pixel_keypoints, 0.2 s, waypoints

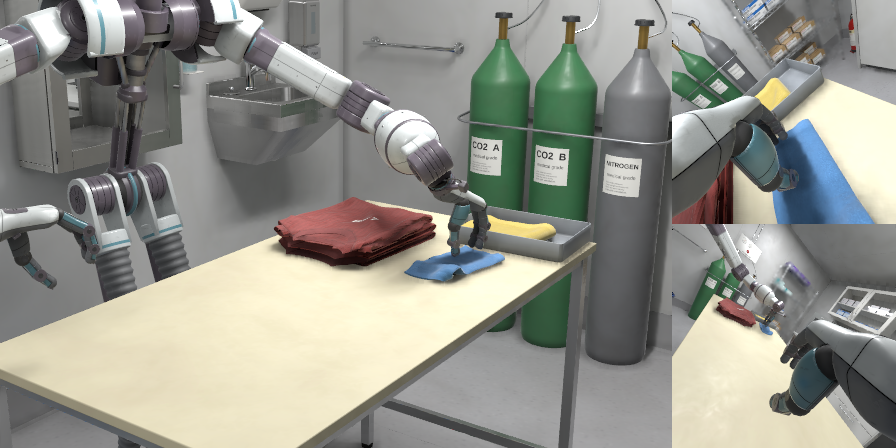R -488 75 1739, 44 76 47, 77 -59 24, 60, tips 21 18 153, 30 98 155, 6 98 155. L 314 50 2305, 1 95 31, -73 22 -65, 59, tips 22 -18 153, 30 -97 155, 6 -97 155. Base. Camera 764, 0 -96 -29

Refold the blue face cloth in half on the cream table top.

R194485500213582500252540501t500500500i500500500m500499500 L630460501617538500640525502t500500500i500500500m500500500 B500500500
